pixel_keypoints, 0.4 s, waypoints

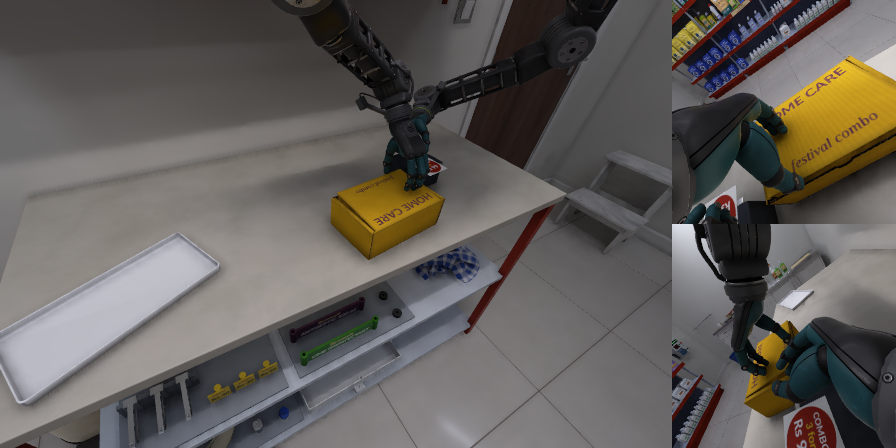R 224 -201 806, 21 86 -46, -97 15 -17, 16, tips 15 31 124, 21 63 125, 4 62 125, -12 63 121. L 157 -119 756, -8 72 69, -57 -60 56, 69, tips 15 -6 125, 21 -86 126, 4 -94 125, -12 -87 122. Base. Camera 1359, 5 -75 -66

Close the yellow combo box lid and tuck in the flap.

R567341500589386501574388499t500500500i499501500m500500500r500500500 L582358464554409474580440470t500504499i500495500m500503499r500495500 B500500500
